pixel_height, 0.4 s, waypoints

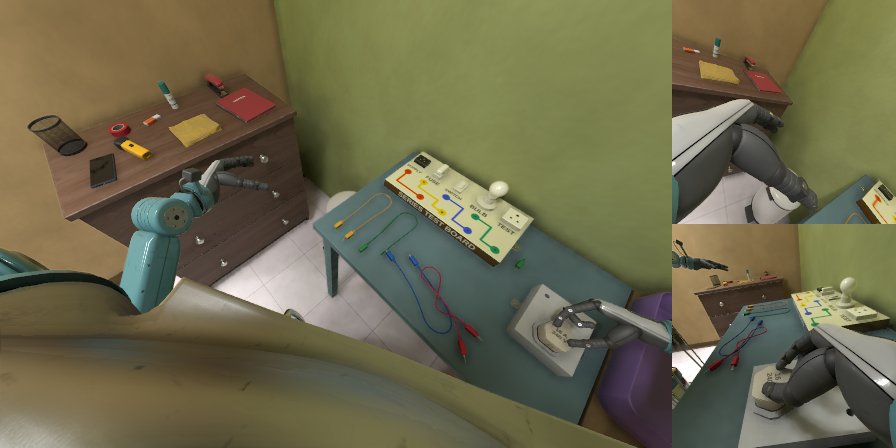R 512 544 69, -72 65 -23, -32 -1 95, 14, tips 21 25 124, 19 64 125, 6 43 74. L -196 399 406, 81 38 44, 51 -9 -86, 96, tips 15 12 123, 21 -106 124, 4 -106 125. Base. Camera 618, 0 84 54, 100 0 0

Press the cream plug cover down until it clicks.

R565330072500500500486t495512498i497494498m500500495 L257172219500500500500 B500500500
